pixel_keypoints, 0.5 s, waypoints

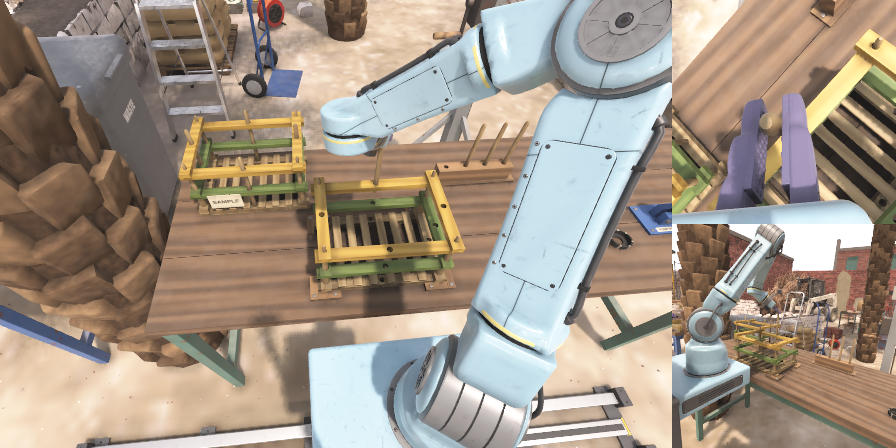R 105 -185 678, 44 -16 89, 83 45 -33, 10. Base. Head -6 54. Camera 756, 0 -58 -81

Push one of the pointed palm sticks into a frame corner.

R526400590541399573549404579 B500500500
